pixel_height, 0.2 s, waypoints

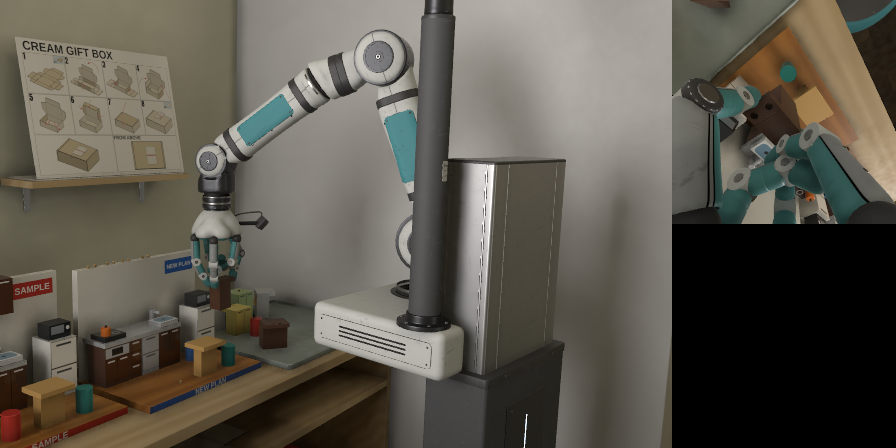R -244 330 1455, 1 100 0, -56 1 -83, 37, tips 0 -47 146, -13 4 121, 8 14 150, -8 14 150, 20 7 93. Base. Camera 534, 0 14 99, 100 -3 0

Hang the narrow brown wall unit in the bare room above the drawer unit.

R190264237500434500485t500518495i499501498m496488494r503488494l500500501 B500500500
